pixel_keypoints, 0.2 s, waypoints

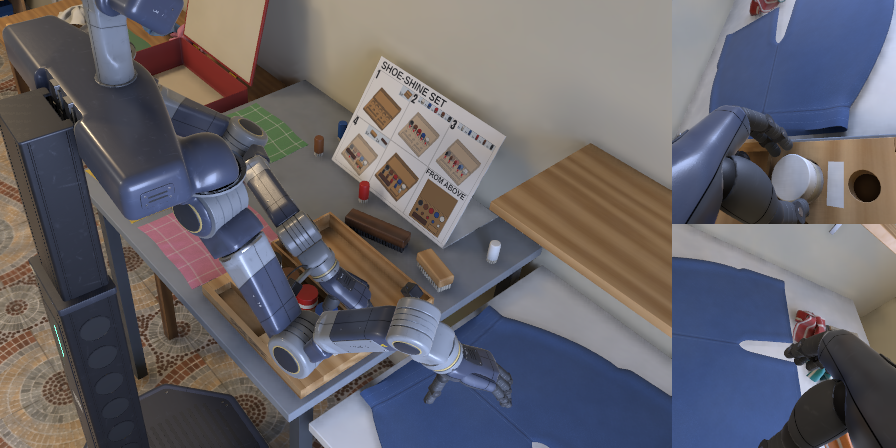R 212 279 1304, -4 74 67, 98 -10 16, 96, tips 15 -12 123, 21 106 124, 4 106 125, -13 107 122, -28 104 102. L 22 209 1593, -5 74 67, -94 -25 21, 52, tips 15 -14 124, 24 -80 126, 6 -82 125, -10 -40 63, -21 -39 58. Base. Camera 1290, 4 -74 -67

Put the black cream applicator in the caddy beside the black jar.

R638682500 L513579490495634490526648491t500500500i500500500m500502500r500500502l500500502 B500500500
